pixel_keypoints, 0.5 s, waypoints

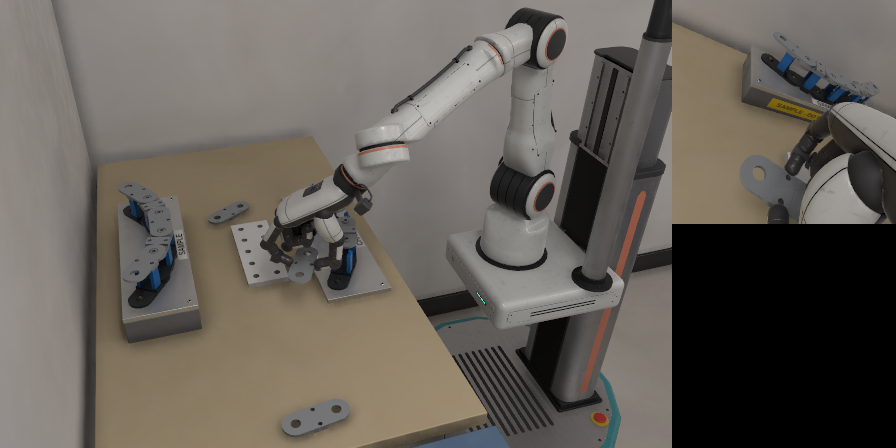R -61 84 1234, -2 85 53, -99 -11 13, 22, tips 24 37 155, 24 97 156, 9 64 89, -15 61 79, -31 59 72. Base. Camera 828, 0 -83 -55

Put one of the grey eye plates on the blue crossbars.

R505452547511530545498527546t500505499i501494498m500500500r500500500l501500500
